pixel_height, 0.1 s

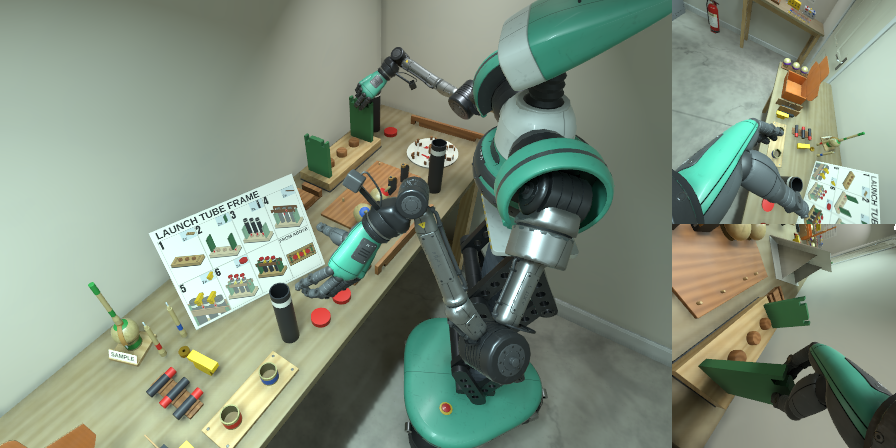R 41 865 1528, -47 80 36, -59 1 -80, 14, tips 16 29 124, 24 58 125, 6 58 125, -10 43 55, -22 42 51. L -81 604 536, -67 54 50, 30 -42 86, 96, tips 15 12 123, 21 -106 124, 4 -106 125, -13 -107 122, -28 -104 102. Base. Camera 1057, -5 70 71, 100 6 0

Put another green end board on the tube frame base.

R360104189500500500487t501513497i499493497m499495498r500500500l500500500 L312256452 B500500500
